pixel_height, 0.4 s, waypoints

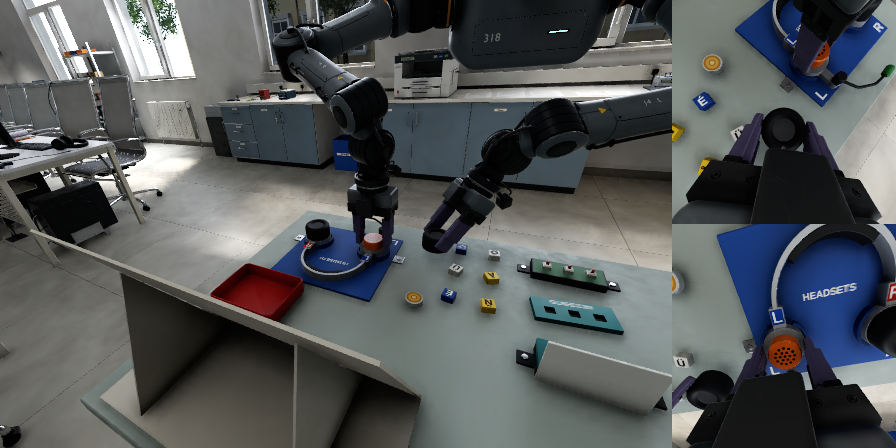R 54 367 571, 0 100 0, -88 0 48, 54. L 189 361 552, -57 82 -5, -9 0 100, 58. Base. Camera 412, -4 49 87, 100 8 0

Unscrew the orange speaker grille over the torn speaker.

R372238044500502500482 L436236051500500500490 B500500500
